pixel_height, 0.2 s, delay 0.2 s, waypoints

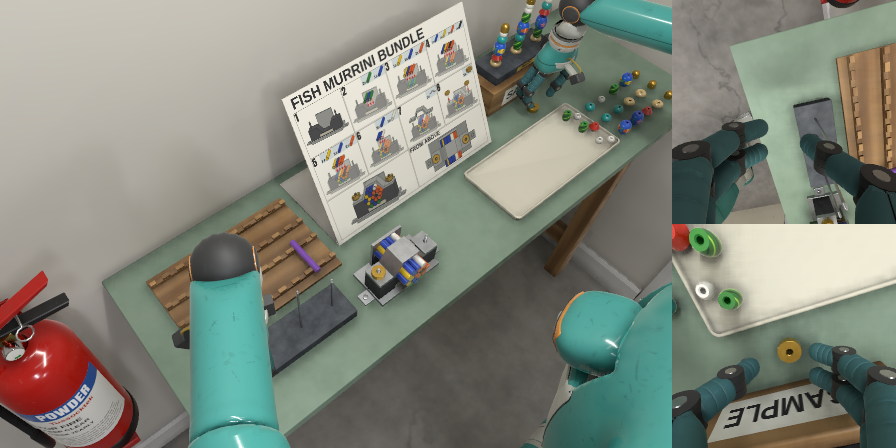R 443 888 955, -1 100 7, -91 1 -41, 42, tips 0 -30 146, 12 29 147, -12 29 146. L -116 763 312, 1 100 0, -38 0 93, 27, tips 0 22 145, 12 -22 147, -12 -21 147. Base. Camera 933, 0 82 57, 100 0 0

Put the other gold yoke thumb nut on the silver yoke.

R537096040500499500499t500501500i500500500m500500500 L252351170499500501499t500500500i500501500m500500500 B500500500
